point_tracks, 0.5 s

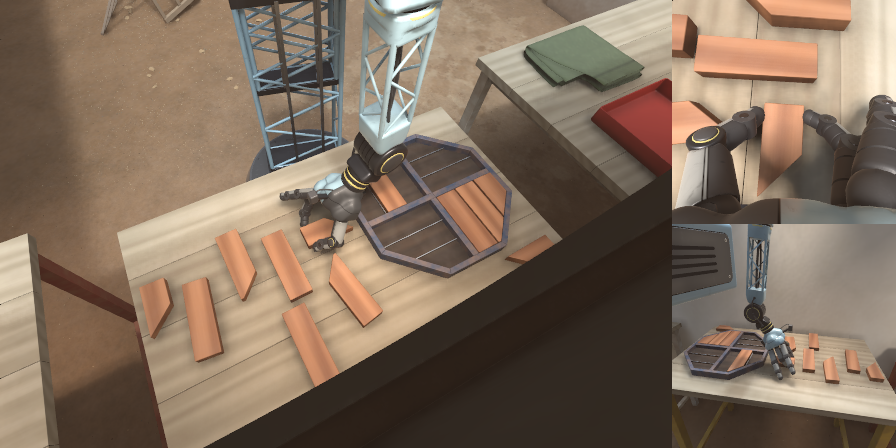R -58 20 853, -53 61 59, -47 -79 40, 49, tips 0 -38 175, 30 114 166, 0 35 178, -30 116 164. Base. Camera 1586, 1 -48 -88
0: (337.4, 199.1, 0.782)
1: (317.8, 242.5, 0.839)
2: (305.4, 220.0, 0.867)
3: (0.000, -0.038, 0.175)
4: (0.030, 0.114, 0.166)
5: (0.000, 0.035, 0.178)
6: (-0.030, 0.116, 0.164)
base: (0.000, 0.000, 0.000)

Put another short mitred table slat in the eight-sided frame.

0: (337.9, 186.5, 0.739)
1: (315.7, 230.5, 0.799)
2: (305.5, 212.3, 0.821)
3: (0.000, -0.011, 0.168)
4: (0.030, 0.108, 0.170)
5: (0.000, -0.004, 0.163)
6: (-0.030, 0.101, 0.174)
